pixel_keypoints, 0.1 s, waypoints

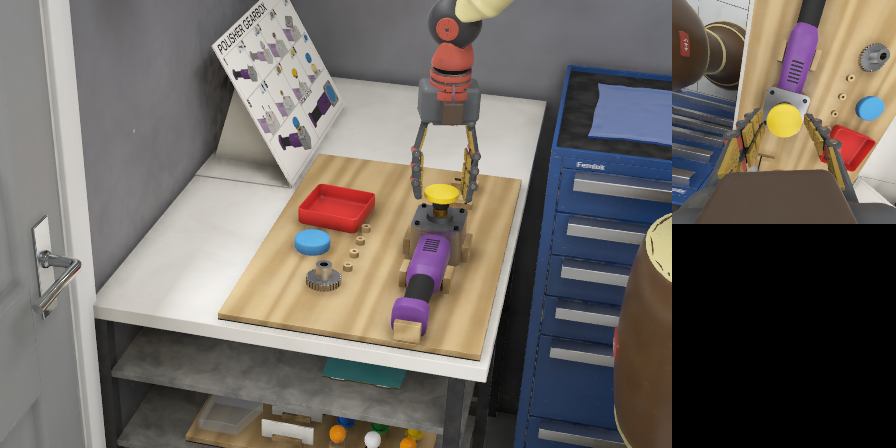R 173 -61 1820, -2 88 48, -100 1 -7, 66. Base. Camera 943, 2 -88 -48

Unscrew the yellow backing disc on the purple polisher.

R610342500627455486583432514 B500500500
